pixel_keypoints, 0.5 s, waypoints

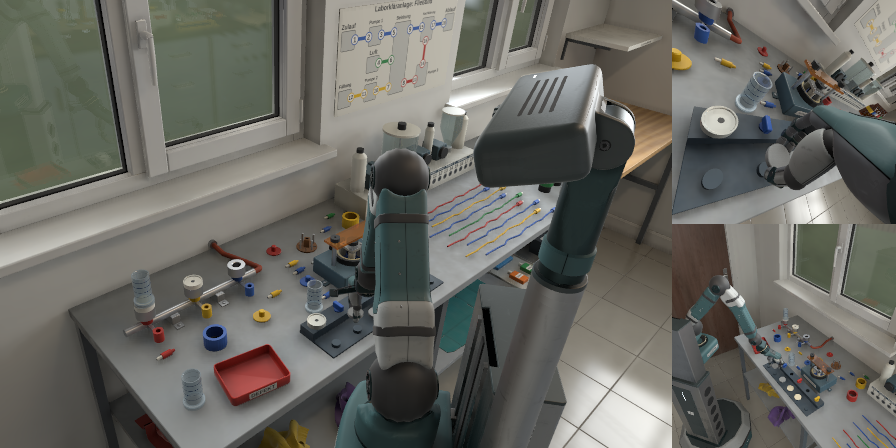R 49 226 1444, -5 85 53, -6 -53 85, 35, tips 15 20 124, 21 70 125, 4 70 125. Base. Camera 1025, 5 -85 -53

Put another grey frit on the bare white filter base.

R450534495452597501447583490t501511498i500493499m500497499
